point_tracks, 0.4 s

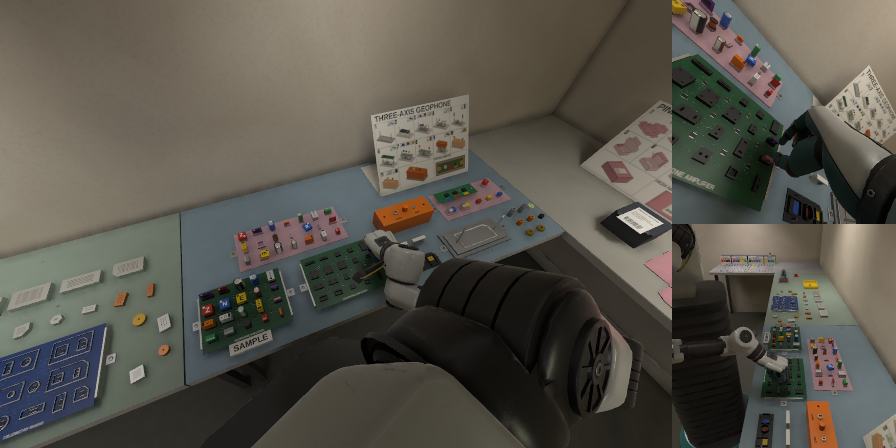R 113 95 780, 8 47 88, -36 -81 46, 5, tips 15 33 124, 16 61 125, 6 43 75, -10 41 66, -22 39 60. Base. Head -41 52. Camera 737, 0 -62 -78
0: (374.9, 238.0, 0.675)
1: (374.5, 258.2, 0.775)
2: (370.9, 251.1, 0.786)
3: (0.015, 0.033, 0.124)
4: (0.016, 0.061, 0.125)
5: (0.006, 0.043, 0.075)
6: (-0.010, 0.041, 0.066)
7: (-0.022, 0.039, 0.060)
base: (0.000, 0.000, 0.000)
head: (-0.720, 0.900)

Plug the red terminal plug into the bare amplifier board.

0: (354.7, 209.2, 0.736)
1: (351.5, 236.5, 0.825)
2: (347.6, 228.6, 0.841)
3: (0.015, 0.028, 0.124)
4: (0.015, 0.066, 0.125)
5: (0.006, 0.043, 0.074)
7: (-0.021, 0.040, 0.059)
